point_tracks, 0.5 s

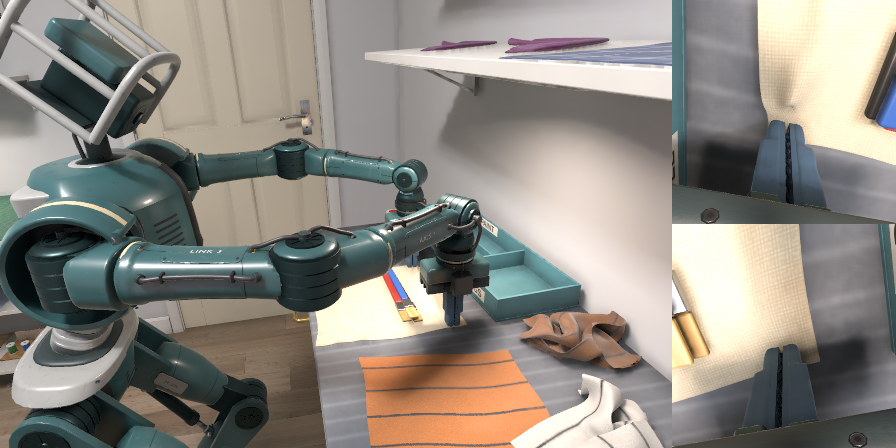R 216 174 797, 8 91 40, 99 -12 9, 1. L 177 87 1011, 8 92 38, -99 13 -10, 2. Base. Camera 498, -7 -92 -39
0: (453.4, 260.0, 0.749)
1: (445.7, 317.7, 0.796)
2: (456.8, 316.0, 0.798)
10: (409.8, 212.6, 0.965)
11: (405.9, 260.7, 1.010)
12: (414.8, 259.4, 1.012)
base: (0.000, 0.000, 0.000)

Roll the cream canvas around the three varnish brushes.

0: (455.8, 258.0, 0.749)
1: (442.2, 316.6, 0.796)
2: (464.5, 313.4, 0.800)
10: (409.6, 214.3, 0.966)
11: (404.5, 262.3, 1.011)
12: (415.1, 260.9, 1.014)
